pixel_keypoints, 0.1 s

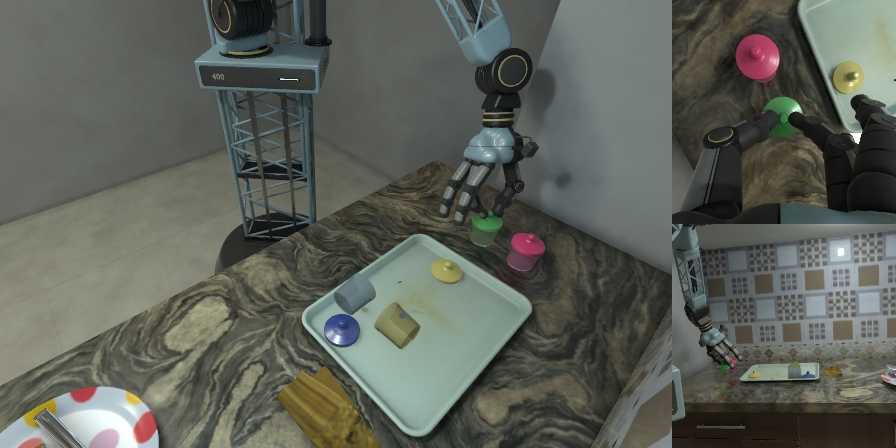R 342 -34 790, 5 95 31, -97 12 -22, 12, tips 0 -19 175, 30 95 176, 0 16 178, -30 95 176. Camera 572, 1 -76 -65

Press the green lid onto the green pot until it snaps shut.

R657394500660474501645478499t500499500i500501499m500500500r500501499
